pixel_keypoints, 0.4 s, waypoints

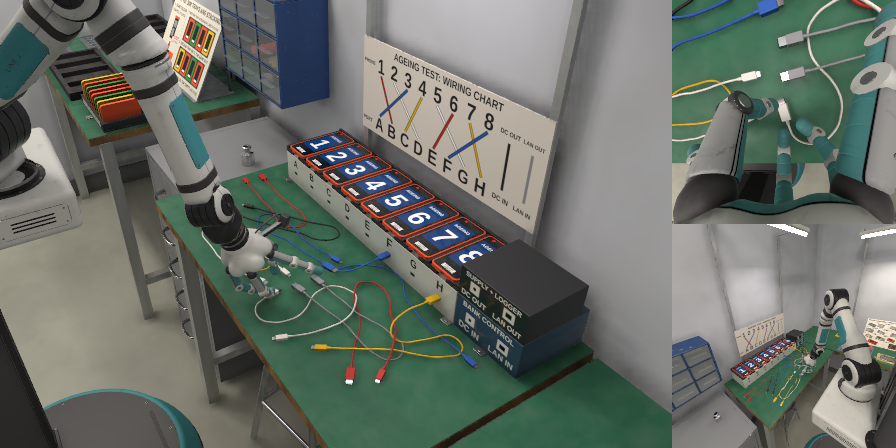R -141 117 1268, 33 59 74, -38 80 -46, 33, tips 0 -24 147, 112 -37 130, 14 20 147, -14 20 147, -112 -37 130. Base. Camera 861, -1 -82 -57

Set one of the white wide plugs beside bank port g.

R395548498439568490422601505t500500500i500500500m499499500r500500500l500500500 B500500500
